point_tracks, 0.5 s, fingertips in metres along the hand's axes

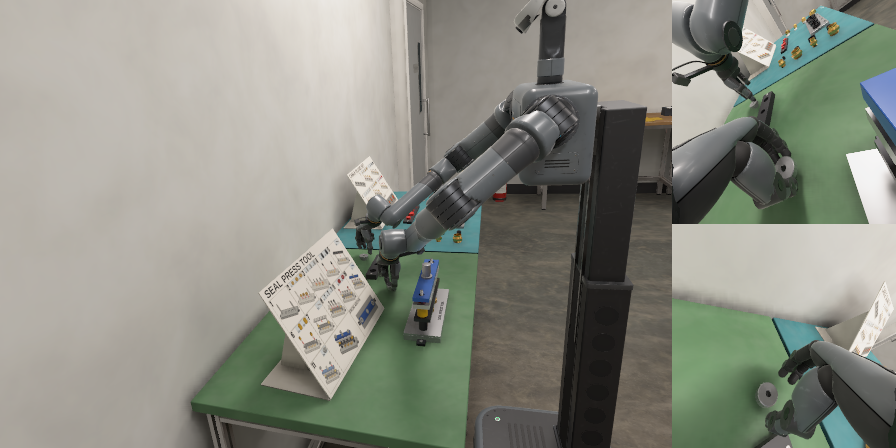R 118 95 1748, 11 94 33, -38 -27 88, 51, tips 17 13 124, 27 81 125, 6 81 125, -13 40 66. L 189 200 1471, 9 94 32, 11 31 -94, 27, tips 17 -27 123, 26 -70 124, 6 -70 124, -13 -42 57. Base. Camera 721, -10 -94 -33
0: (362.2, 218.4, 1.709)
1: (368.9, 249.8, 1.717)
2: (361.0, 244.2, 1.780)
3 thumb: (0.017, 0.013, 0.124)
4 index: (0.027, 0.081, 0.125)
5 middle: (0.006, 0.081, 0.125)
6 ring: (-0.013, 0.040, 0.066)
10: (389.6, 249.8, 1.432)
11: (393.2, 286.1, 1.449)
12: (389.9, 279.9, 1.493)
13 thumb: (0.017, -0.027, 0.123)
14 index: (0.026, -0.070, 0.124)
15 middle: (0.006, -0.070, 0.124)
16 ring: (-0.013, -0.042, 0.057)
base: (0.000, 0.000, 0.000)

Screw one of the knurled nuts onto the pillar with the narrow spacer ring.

0: (362.3, 218.4, 1.709)
1: (369.0, 249.7, 1.717)
2: (361.0, 244.1, 1.780)
3 thumb: (0.017, 0.013, 0.123)
10: (392.5, 229.5, 1.366)
11: (395.5, 266.9, 1.390)
12: (393.3, 262.7, 1.420)
13 thumb: (0.019, -0.048, 0.117)
14 index: (0.025, -0.058, 0.121)
15 middle: (0.006, -0.060, 0.121)
16 ring: (-0.013, -0.043, 0.056)
